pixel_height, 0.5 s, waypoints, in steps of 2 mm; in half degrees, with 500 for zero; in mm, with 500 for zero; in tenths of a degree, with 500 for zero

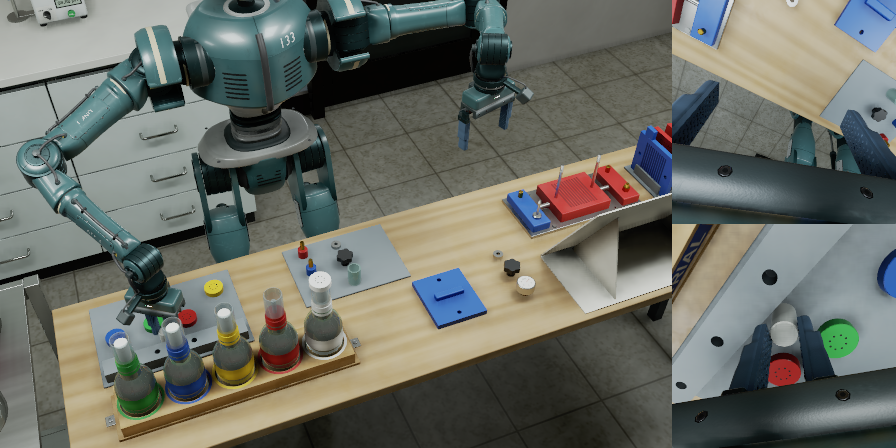R -416 1316 1063, 0 100 0, -97 0 25, 25. L 286 1050 1375, 0 100 -1, -81 -1 -59, 110. Base. Camera 2169, -2 69 72, 100 3 0

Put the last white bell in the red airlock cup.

R167315447499500500496 L483132560 B500500500
